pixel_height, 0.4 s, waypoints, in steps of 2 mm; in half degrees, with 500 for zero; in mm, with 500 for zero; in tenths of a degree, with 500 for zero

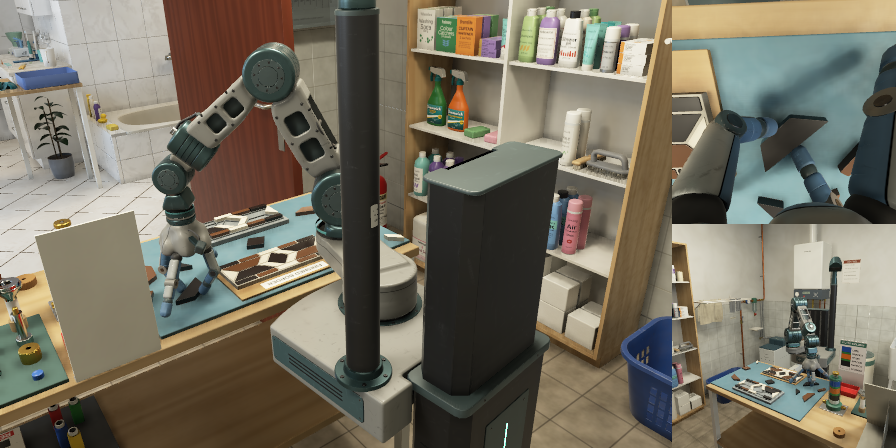R -336 632 1068, 0 100 0, -98 0 19, 30, tips 0 -24 158, 124 0 138, 0 25 158, -124 0 138. Base. Camera 1510, -1 42 91, 100 3 0

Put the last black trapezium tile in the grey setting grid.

R191284441500500500484t500504498i492500507m500492497r509500508 B500500500
